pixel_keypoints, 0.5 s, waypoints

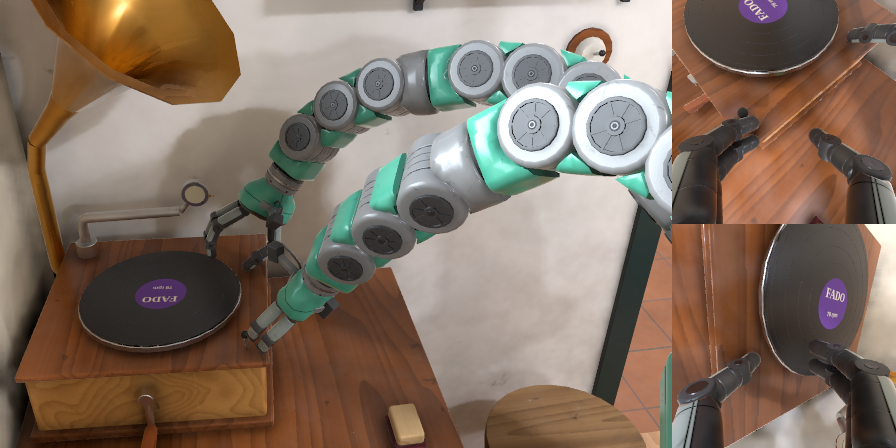R -173 52 1208, -56 77 30, -79 -39 -47, 52, tips 0 -35 146, 12 35 147, -12 35 147. L -85 151 1067, -44 54 72, 61 -40 68, 54, tips 0 36 146, 12 -35 147, -12 -35 147. Camera 837, 0 -86 -52

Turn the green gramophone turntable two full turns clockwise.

R430463497411560498372534496t500499500i500500500m500500500 L464559494448600496412638493t500500500i500500500m500500500
